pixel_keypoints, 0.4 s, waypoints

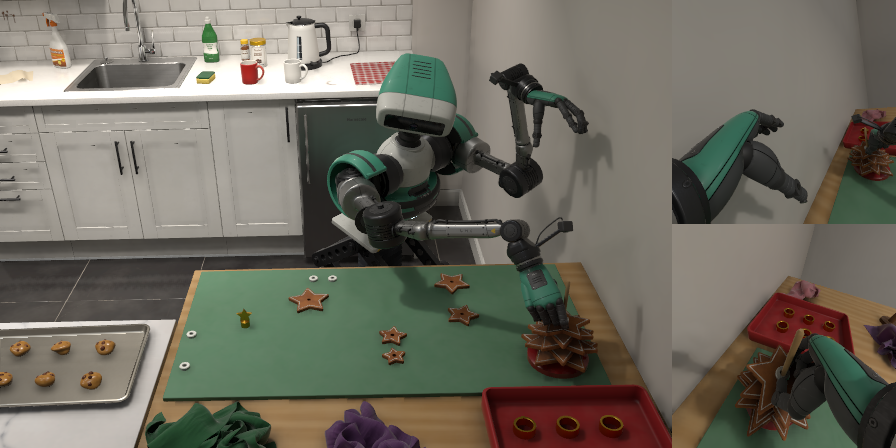R 491 212 1599, 45 78 43, -1 49 -87, 8, tips 18 31 106, 18 64 108, 6 44 67, -10 42 60, -21 40 54. L 536 -215 1797, 11 98 -18, -62 21 75, 96, tips 15 12 123, 21 -106 124, 4 -106 125, -12 -107 122, -28 -104 102. Base. Camera 1093, -3 -87 -49

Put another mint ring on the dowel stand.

R706582500722637502726652498t500499500i500501500m500500501r500500501l500500500 L710298500t500500500 B500500500
